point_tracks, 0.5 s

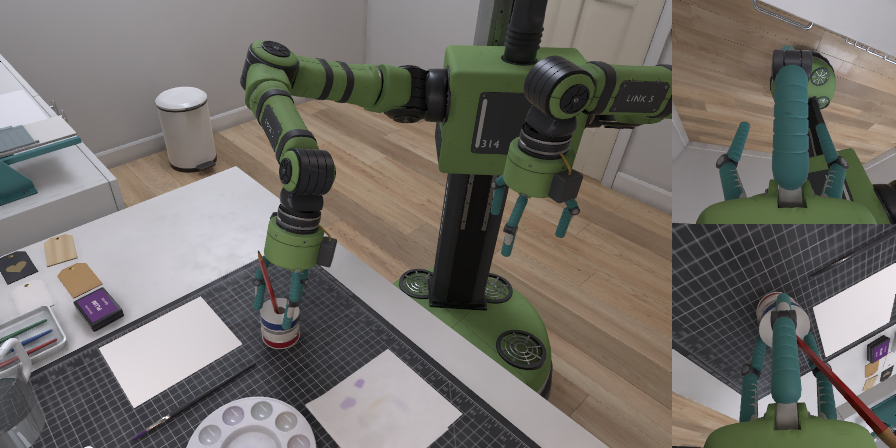R -87 133 817, -21 91 37, -60 18 -78, 58. L 275 15 776, 1 80 60, -100 -5 8, 102. Camera 1407, -1 -80 -60
0: (293.1, 239.6, 0.773)
1: (296.0, 300.3, 0.847)
2: (262.2, 315.5, 0.787)
10: (537.1, 163.6, 0.704)
11: (477.2, 230.9, 0.781)
12: (560.5, 235.1, 0.772)

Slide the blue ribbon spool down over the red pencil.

0: (293.1, 240.1, 0.773)
1: (299.6, 299.1, 0.855)
2: (258.0, 317.9, 0.781)
10: (537.0, 163.7, 0.704)
11: (477.1, 231.0, 0.781)
12: (560.5, 235.2, 0.771)
